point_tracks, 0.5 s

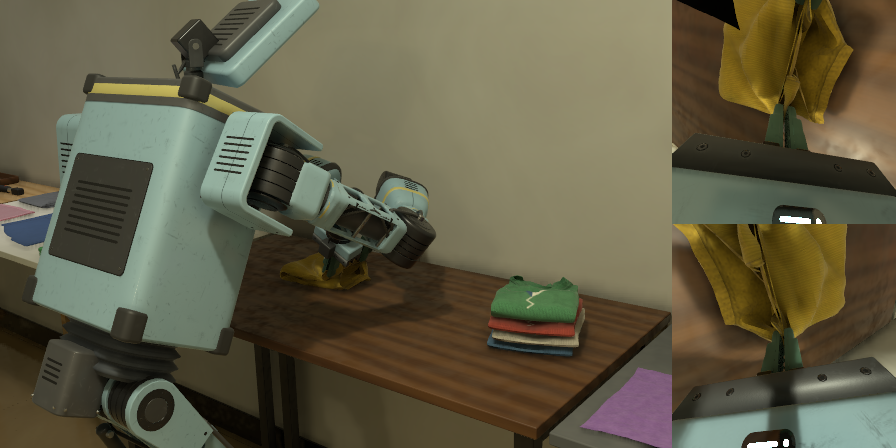R 63 77 1958, -35 77 53, -68 -60 42, 4. L -16 109 1857, -20 71 68, 71 58 -40, 5. Base. Camera 1408, -5 -97 -26
0: (378.8, 216.4, 1.894)
1: (363.7, 256.7, 1.953)
2: (357.1, 250.8, 1.963)
10: (338.4, 233.7, 1.776)
11: (331.9, 272.2, 1.852)
12: (324.6, 265.8, 1.862)
base: (0.000, 0.000, 0.000)

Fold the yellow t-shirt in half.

0: (385.0, 220.8, 1.883)
1: (370.0, 261.9, 1.941)
2: (359.4, 251.6, 1.957)
10: (345.1, 238.3, 1.767)
11: (337.4, 276.4, 1.844)
12: (328.7, 268.4, 1.856)
